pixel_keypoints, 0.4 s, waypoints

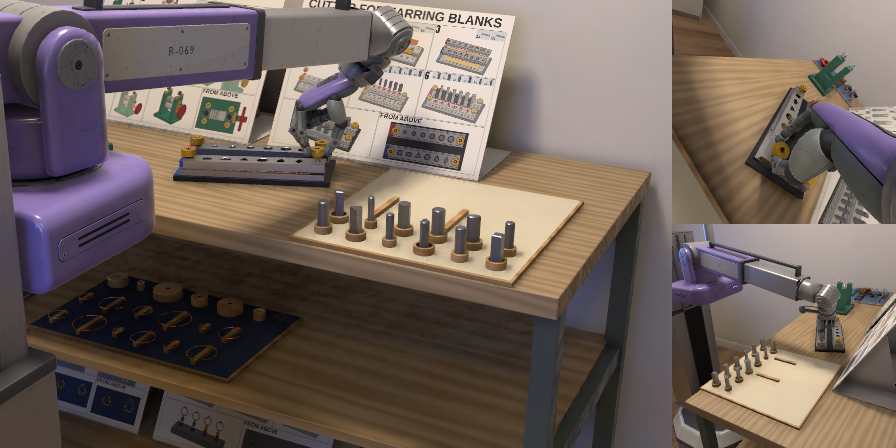R -31 -129 1856, -2 93 37, -100 -5 7, 19, tips 15 31 122, 23 64 123, 7 65 123, -8 28 64, -17 31 56. Base. Camera 626, 1 -93 -37

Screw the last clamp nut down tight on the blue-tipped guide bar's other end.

R482288501488391502475390501t502514495i499493498m500492497r500500500l501500501 B500500500
